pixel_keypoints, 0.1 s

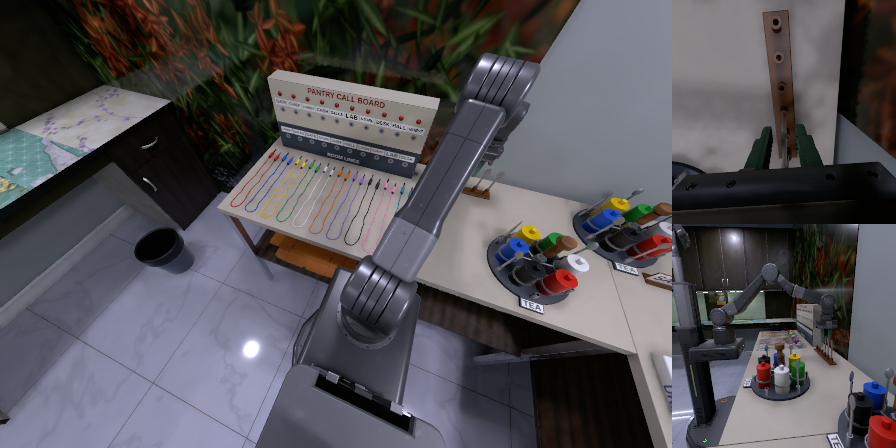R 526 -205 859, 0 57 82, 34 -77 53, 28. Base. Camera 699, 0 -57 -82

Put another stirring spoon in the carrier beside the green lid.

R652382506634427506634415506 B500500500
